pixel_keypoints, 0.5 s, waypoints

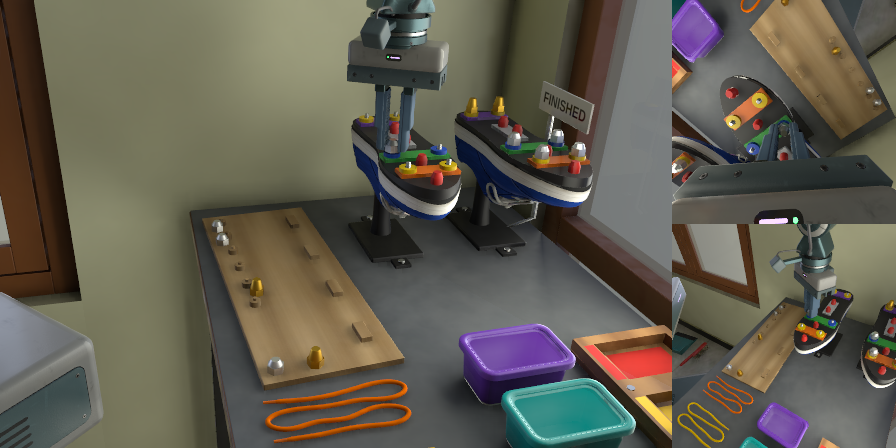R 71 -105 835, -2 89 45, -95 -15 26, 15. Base. Camera 1229, 3 -90 -44

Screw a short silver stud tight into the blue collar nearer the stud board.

R562226499574371510537375487 B500500500
